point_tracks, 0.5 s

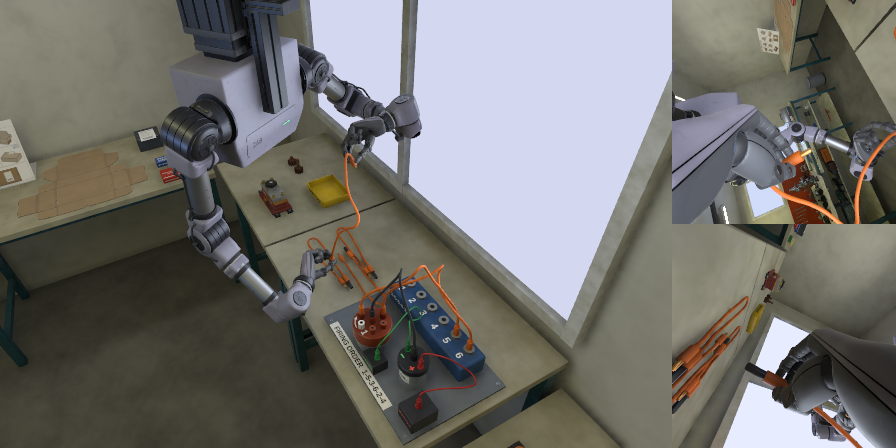R -17 113 1451, 82 -27 50, -54 -63 55, 9, tips 15 35 124, 22 61 125, 5 58 125, -12 41 57, -27 39 53. L 50 -193 1345, -33 86 -39, 92 21 -34, 7, tips 14 -34 125, 21 -57 126, 5 -56 125, -12 -43 56, -28 -40 51. Base. Camera 1983, -6 -77 -64
0: (297.1, 271.1, 1.392)
1: (332.3, 261.9, 1.443)
2: (327.3, 255.6, 1.459)
3: (0.015, 0.035, 0.124)
4: (0.022, 0.061, 0.125)
5: (0.005, 0.058, 0.125)
6: (-0.012, 0.041, 0.057)
7: (-0.027, 0.039, 0.053)
10: (364.5, 125.7, 1.391)
11: (356.3, 158.1, 1.340)
12: (347.7, 156.7, 1.350)
13: (0.014, -0.034, 0.125)
14: (0.021, -0.057, 0.126)
15: (0.005, -0.056, 0.125)
16: (-0.012, -0.043, 0.056)
17: (-0.028, -0.040, 0.051)
base: (0.000, 0.000, 0.000)

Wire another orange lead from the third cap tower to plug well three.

0: (296.1, 280.7, 1.341)
1: (335.6, 276.2, 1.372)
2: (333.5, 271.2, 1.385)
3: (0.017, 0.051, 0.118)
4: (0.021, 0.052, 0.122)
5: (0.005, 0.049, 0.121)
6: (-0.012, 0.042, 0.056)
7: (-0.027, 0.040, 0.051)
10: (365.2, 159.0, 1.407)
11: (362.2, 189.3, 1.339)
12: (355.3, 188.8, 1.343)
13: (0.018, -0.063, 0.113)
14: (0.020, -0.040, 0.120)
15: (0.005, -0.044, 0.119)
16: (-0.012, -0.042, 0.056)
17: (-0.027, -0.040, 0.051)
